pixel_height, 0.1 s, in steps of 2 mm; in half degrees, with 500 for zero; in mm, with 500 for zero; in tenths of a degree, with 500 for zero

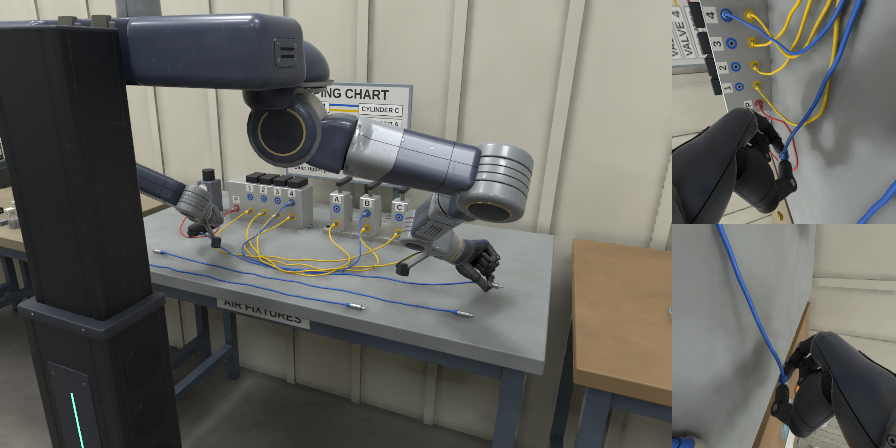R 345 477 958, 70 65 -30, 38 1 92, 2, tips 18 34 106, 19 58 108, 6 45 63, -10 42 57, -22 41 51. L -384 476 1282, -61 64 46, -60 -1 -80, 2, tips 18 -35 106, 18 -59 107, 6 -45 63, -10 -43 56, -22 -42 51. Base. Camera 1366, 0 33 94, 100 0 0

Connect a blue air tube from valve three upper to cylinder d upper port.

R491277452501490499498t501504499i501496498m500500500r500500500l500500500 L200227452499509499498t500497498i501504498m500500499r500500499l500500500 B500500500
